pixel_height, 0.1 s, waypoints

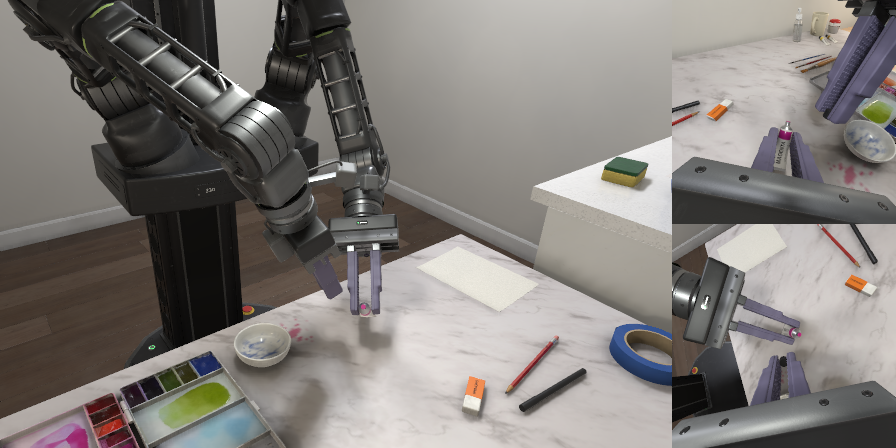R 1 391 594, 32 90 31, 47 13 -87, 12. L 57 441 612, 1 59 -81, -98 15 10, 20. Camera 512, 1 44 90, 100 -3 0

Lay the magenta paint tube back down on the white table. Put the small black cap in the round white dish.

R292295105484501516495 L365316063533466515494
